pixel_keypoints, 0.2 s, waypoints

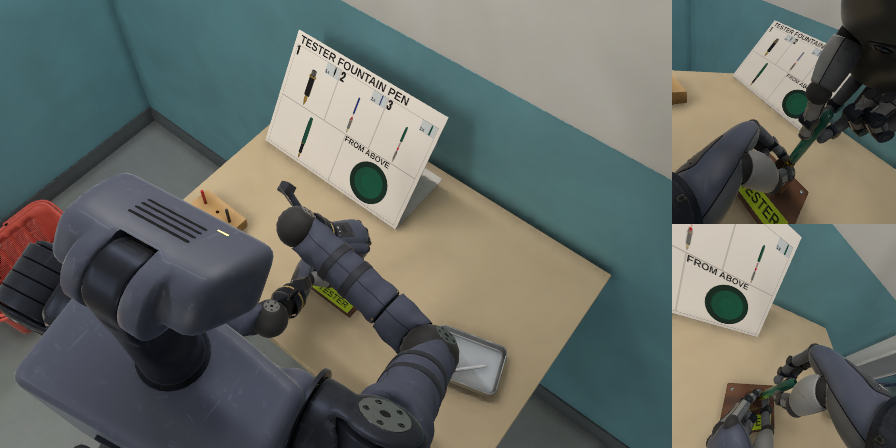R 21 58 1299, 0 52 85, 91 -35 22, 7, tips 15 36 124, 24 57 125, 6 60 125, -10 43 56, -22 42 51. L 15 101 1364, 84 7 54, 26 82 -51, 0, tips 15 -36 124, 16 -56 126, 6 -45 62, -11 -43 55, -22 -42 50. Base. Camera 1274, 0 -53 -85

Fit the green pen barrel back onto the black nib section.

R510496500501547498517537501t501496499i500508500m500505499r501496504l501497503 L458566500507574500505562500t504478492i505524489m500500500r500500500l500500500 B500500500
